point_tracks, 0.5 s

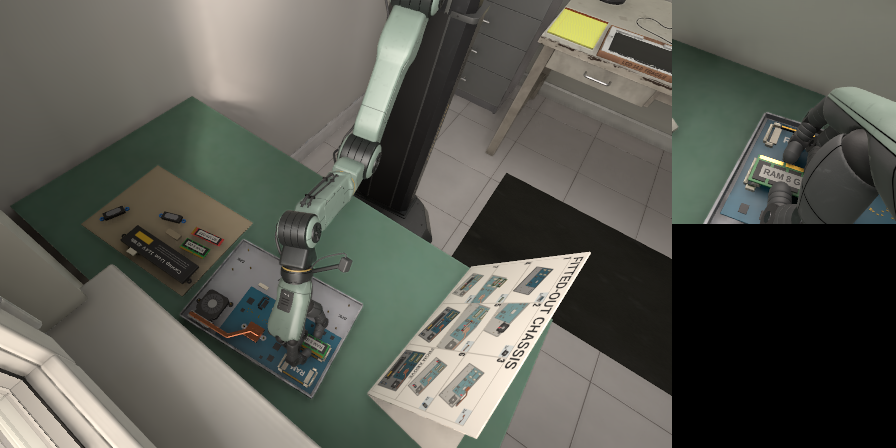R -49 260 812, 30 70 65, -51 70 -51, 13, tips 23 33 129, 24 78 131, 8 53 80, -13 50 71. Base. Camera 836, 7 -56 -82
0: (290.8, 314.1, 0.734)
1: (316.1, 337.7, 0.821)
2: (307.7, 351.0, 0.804)
3: (0.023, 0.033, 0.129)
4: (0.024, 0.078, 0.131)
5: (0.008, 0.053, 0.080)
6: (-0.013, 0.050, 0.071)
base: (0.000, 0.000, 0.000)

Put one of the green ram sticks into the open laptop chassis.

0: (291.0, 315.2, 0.739)
1: (315.6, 339.3, 0.825)
2: (308.2, 351.0, 0.810)
3: (0.023, 0.035, 0.128)
4: (0.024, 0.075, 0.130)
5: (0.008, 0.053, 0.079)
6: (-0.013, 0.051, 0.070)
